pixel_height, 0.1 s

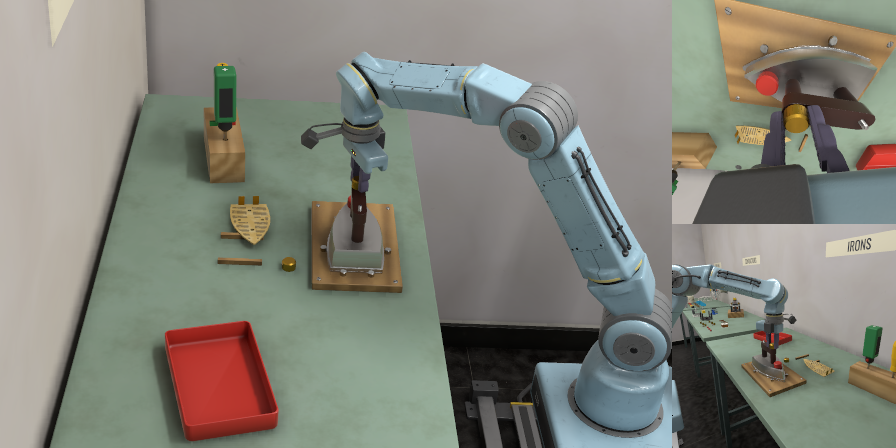R 101 1026 1667, 1 100 1, 39 1 -92, 24. Base. Camera 1165, 3 56 83, 100 -6 0

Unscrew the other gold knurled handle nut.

R353177139498445499476 B500500500
